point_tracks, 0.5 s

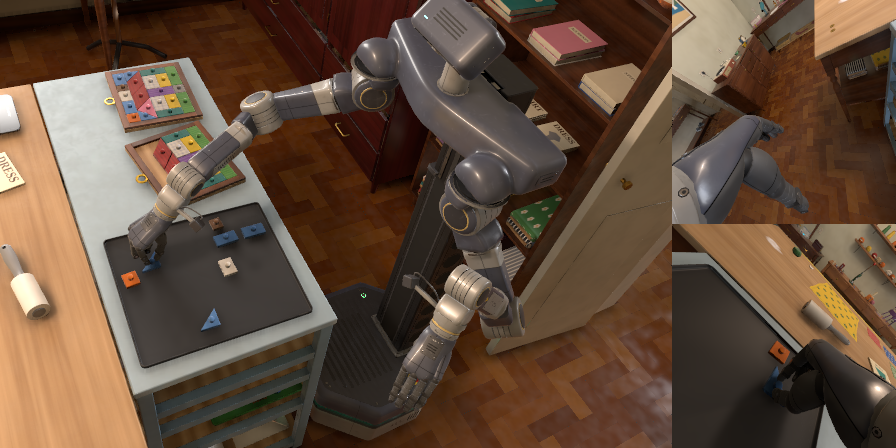R -457 86 1519, -14 64 76, -79 39 -48, 4, tips 15 31 125, 16 57 127, 6 43 74, -10 40 66, -21 39 60. L 148 312 1254, -14 64 76, 53 -60 60, 96, tips 15 12 123, 21 -106 124, 4 -106 125, -13 -107 122, -28 -104 102. Base. Camera 1296, 14 -64 -75
0: (145.5, 227.1, 1.429)
1: (154.3, 256.0, 1.525)
2: (145.3, 260.0, 1.514)
3: (0.015, 0.031, 0.125)
4: (0.016, 0.057, 0.127)
5: (0.006, 0.043, 0.074)
6: (-0.010, 0.040, 0.066)
7: (-0.021, 0.039, 0.060)
10: (422.2, 347.6, 1.163)
11: (420.6, 355.7, 1.289)
12: (394.4, 398.3, 1.219)
13: (0.015, 0.012, 0.123)
14: (0.021, -0.106, 0.124)
15: (0.004, -0.106, 0.125)
16: (-0.013, -0.107, 0.122)
17: (-0.028, -0.104, 0.102)
base: (0.000, 0.000, 0.000)

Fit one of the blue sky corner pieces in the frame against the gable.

0: (145.8, 219.1, 1.418)
1: (154.3, 249.0, 1.513)
2: (146.5, 252.2, 1.504)
3: (0.016, 0.042, 0.122)
4: (0.017, 0.050, 0.124)
5: (0.006, 0.043, 0.069)
6: (-0.010, 0.040, 0.061)
7: (-0.021, 0.039, 0.056)
10: (421.8, 347.6, 1.163)
11: (420.3, 355.7, 1.289)
12: (394.1, 398.3, 1.219)
